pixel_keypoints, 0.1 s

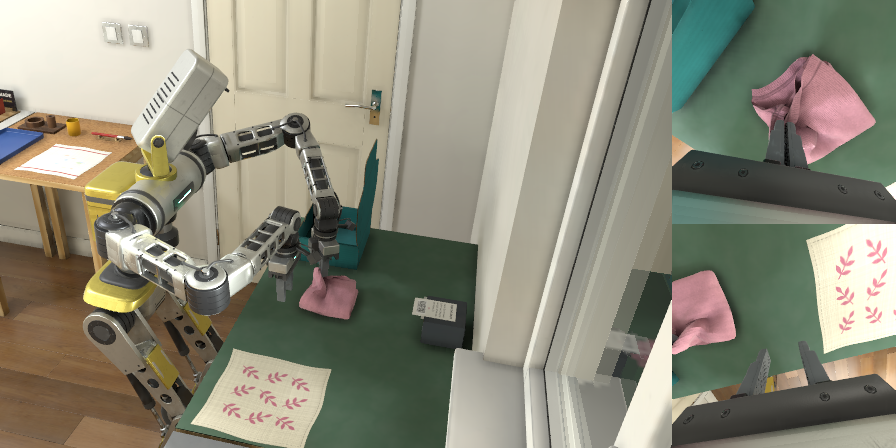R -130 171 1614, -5 86 51, -28 48 -83, 41. L -36 138 1840, -5 86 51, 34 49 -80, 3. Base. Camera 1124, 5 -86 -51

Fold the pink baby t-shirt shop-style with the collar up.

R449540500 L486515505487571503481563506 B500500500
